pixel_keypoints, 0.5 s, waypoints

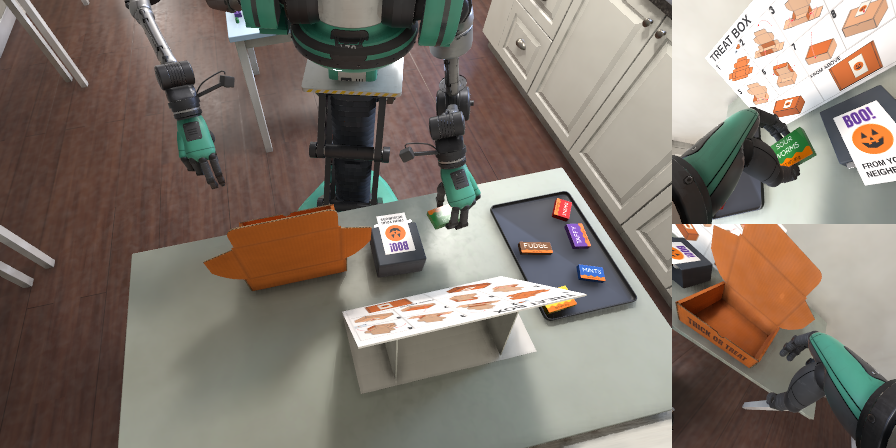R -287 -128 910, 4 53 85, 28 81 -52, 62, tips 15 8 125, 23 85 126, 6 86 125, -10 40 66, -22 39 60. L 270 -21 922, 5 51 86, -35 -80 50, 43, tips 15 -14 125, 24 -72 126, 7 -73 125, -10 -43 56, -22 -41 51. Base. Camera 927, -4 -52 -86

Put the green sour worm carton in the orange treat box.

R363364500378401498382436502t500500500i500500500m500500500r500500500l500501499 L560433515558467508552490518t501487499i499507499m500506499r500500500l500500500 B500500500
